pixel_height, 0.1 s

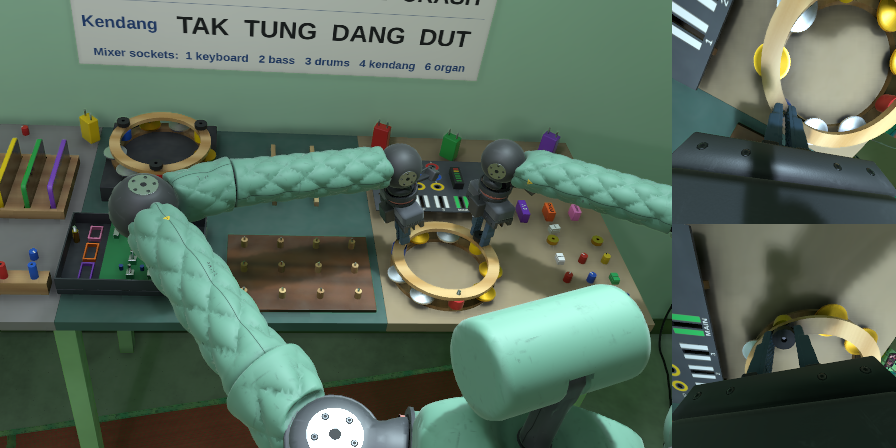R 429 1120 1229, 0 100 0, 41 0 -91, 28. L 255 1117 1204, 19 98 8, 41 0 -91, 6. Base. Camera 1166, 7 67 74, 100 -10 0

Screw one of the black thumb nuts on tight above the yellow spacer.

R479234046500526501472 L402236048500500500501 B500500500
